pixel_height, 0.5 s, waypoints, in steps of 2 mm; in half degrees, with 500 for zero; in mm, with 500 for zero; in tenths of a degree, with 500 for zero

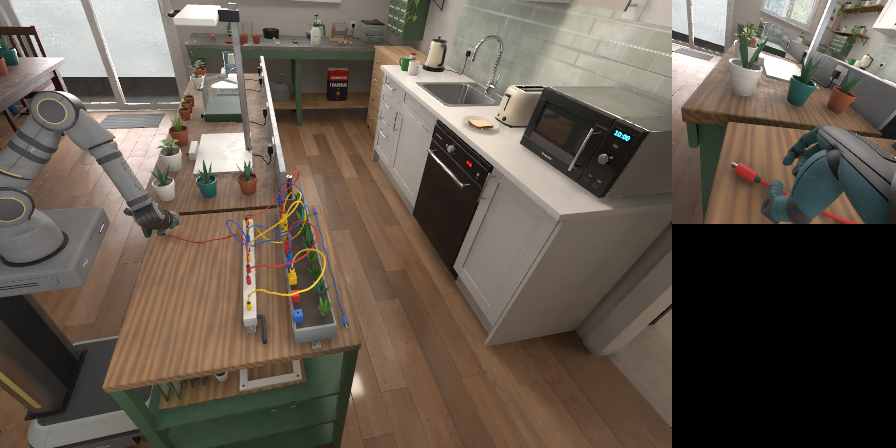R -535 761 868, -38 91 15, 38 0 93, 12, tips 14 22 90, 14 57 91, 6 36 62. Base. Camera 1595, 4 63 78, 100 -6 0

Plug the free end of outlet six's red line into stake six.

R162230411500498500501t499500500i500501500m500501499 B500500500
